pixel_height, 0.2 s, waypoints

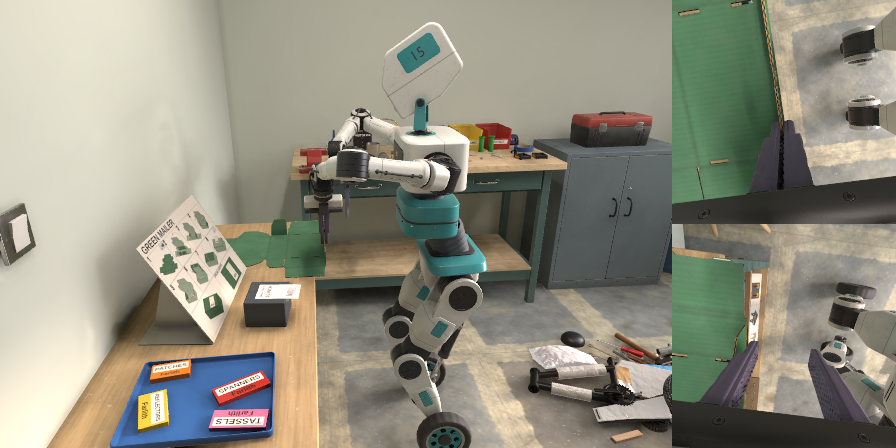R -11 637 1770, 0 99 -14, 100 1 3, 62. L -58 649 1541, -1 99 15, 100 1 5, 2. Base. Camera 698, -1 36 93, 100 3 0

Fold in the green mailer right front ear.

R331218042500500499500 L324239047499500499498
